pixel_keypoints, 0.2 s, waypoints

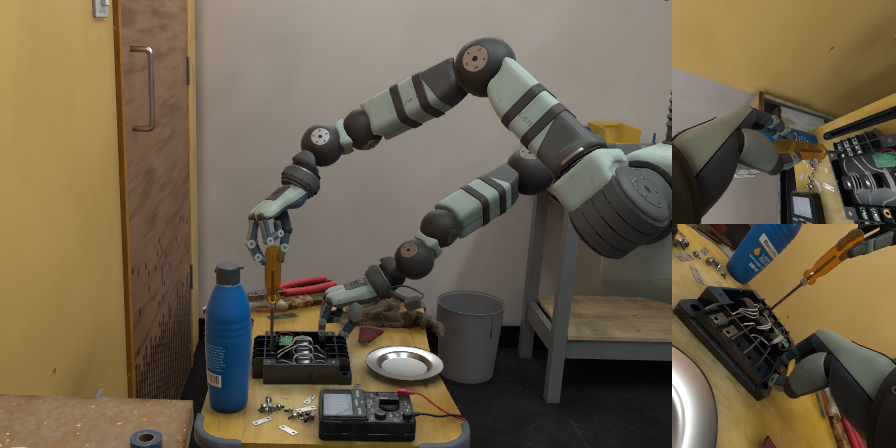R -11 198 1338, -34 92 21, -93 -30 -22, 7, tips 13 25 104, 13 51 106, 6 38 53, -9 36 46. L -104 53 1224, 5 100 7, 86 -7 50, 16, tips 11 -24 104, 20 -50 105, 5 -55 105, -9 -36 47. Camera 566, 3 -97 -26

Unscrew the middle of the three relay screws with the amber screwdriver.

R516576501498670500488666501t502520493i505476488m500500500r500500500 L423438493435547498427550499t501482494i499505499m500514494r500500500
